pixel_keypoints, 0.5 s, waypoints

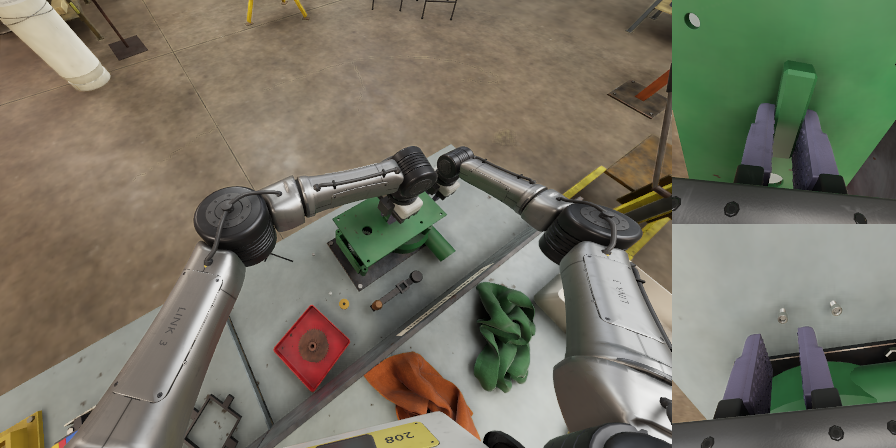R 343 -102 800, 0 43 90, 55 75 -36, 24. L 146 -26 592, 0 43 90, 54 76 -36, 18. Base. Camera 753, 0 -43 -90

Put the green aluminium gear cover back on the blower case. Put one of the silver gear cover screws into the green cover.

R609424499589450499598462500 L565446513555489516550480505 B500500500
